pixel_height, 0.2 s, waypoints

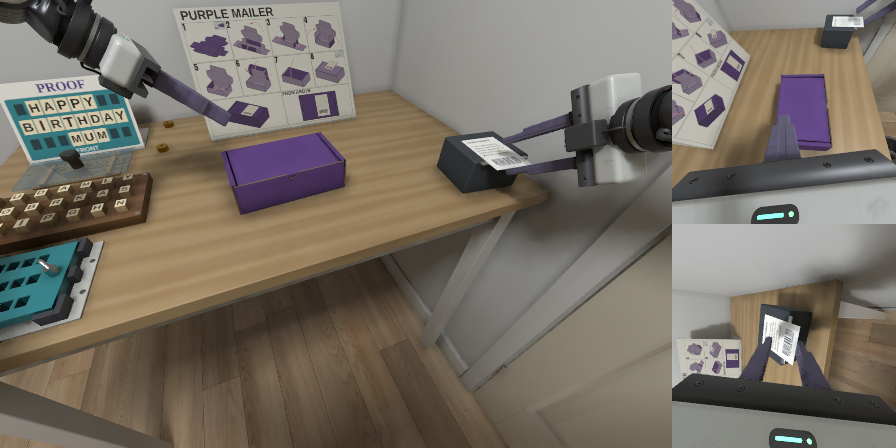R 322 250 436, -20 65 74, 16 76 -63, 44. L -204 197 478, 58 71 40, 57 0 -82, 0. Base. Head 4 44. Camera 344, 0 70 72, 100 0 0

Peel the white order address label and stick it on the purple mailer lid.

R514152098500500500499 L220115148 B500500500 E500500
